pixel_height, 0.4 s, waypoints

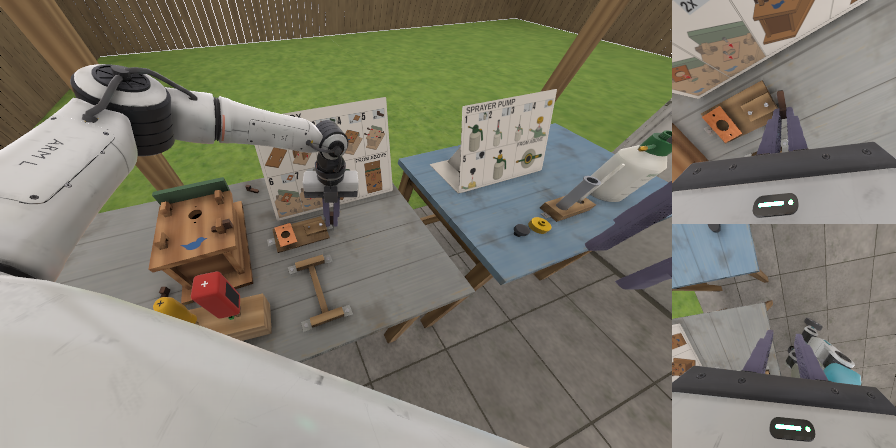R 340 238 132, -1 100 0, 2 0 -100, 40. L -13 509 413, 0 100 0, 100 0 2, 11. Base. Head 17 52. Camera 565, 0 78 62, 100 0 0

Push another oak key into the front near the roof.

R619259327 L311212087500449501489 B500500500 E500500
